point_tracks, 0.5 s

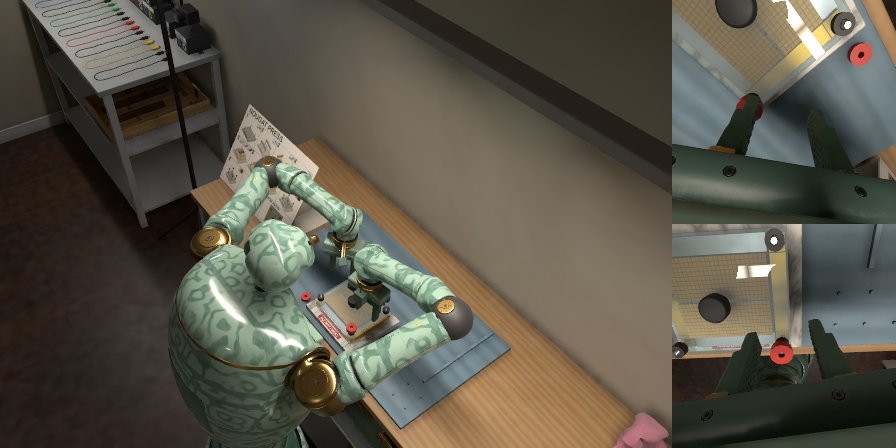R 85 237 1663, -2 69 72, 73 50 -47, 48. L 20 131 1782, -4 68 73, -95 -25 18, 48. Base. Camera 2354, 2 -70 -71
0: (368.5, 282.4, 1.576)
1: (356.8, 302.7, 1.679)
2: (375.5, 316.8, 1.647)
10: (343.8, 240.6, 1.695)
11: (330.8, 264.5, 1.789)
12: (352.8, 270.6, 1.776)
base: (0.000, 0.000, 0.000)

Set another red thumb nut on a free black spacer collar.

0: (394.7, 274.1, 1.616)
1: (380.7, 302.0, 1.702)
2: (404.4, 298.7, 1.708)
10: (318.6, 256.7, 1.710)
11: (305.4, 285.4, 1.787)
12: (325.2, 276.7, 1.815)
